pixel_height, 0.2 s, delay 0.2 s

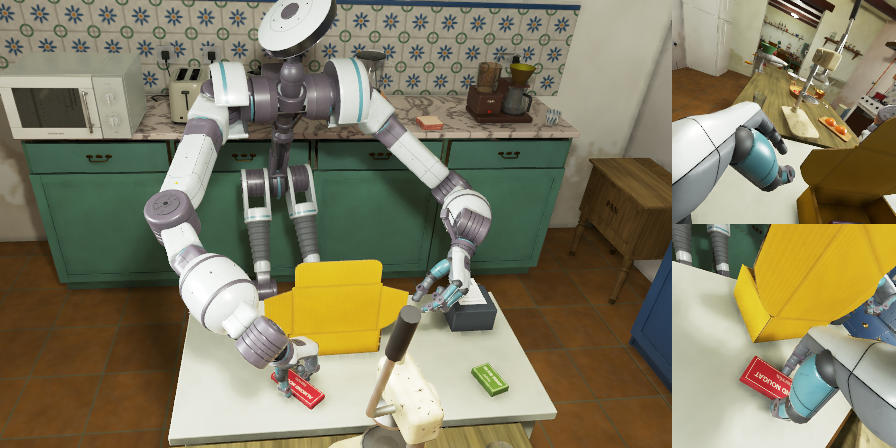R -45 1013 894, 5 100 -3, 66 -1 75, 27, tips 21 22 153, 23 85 155, 9 54 90. L 257 870 1037, -74 61 -28, -35 1 94, 10, tips 22 -36 153, 24 -80 155, 8 -54 93. Base. Camera 1034, 2 53 85, 100 -4 0

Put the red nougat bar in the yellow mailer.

R297382018499500501485t501513498i502485497m500500495 L421301163500499500501t500500500i500500500m500500500 B500500500
